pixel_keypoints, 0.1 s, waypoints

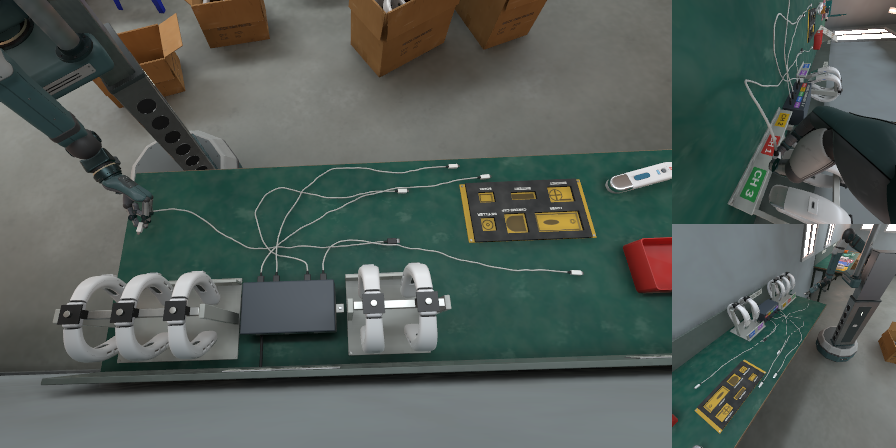R -537 -2 949, -9 91 40, 99 14 -9, 2, tips 15 33 124, 16 57 126, 7 45 63. Base. Camera 989, -3 -33 -94

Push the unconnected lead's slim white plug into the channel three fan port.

R300435500303496500309497501t501508498i501492497m500500500 B522500522
